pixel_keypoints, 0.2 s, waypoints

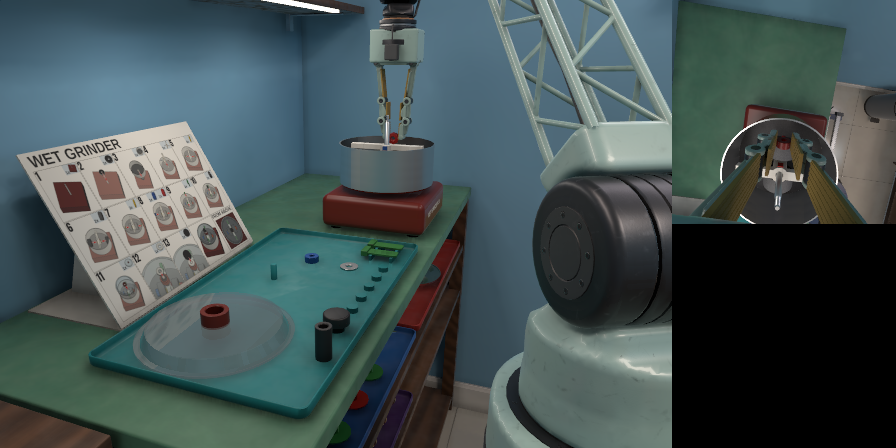R 149 -242 1349, 0 96 29, 94 10 -33, 27. Base. Camera 408, 0 -95 -31

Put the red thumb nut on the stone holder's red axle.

R559306513550376513564377516 B500500500
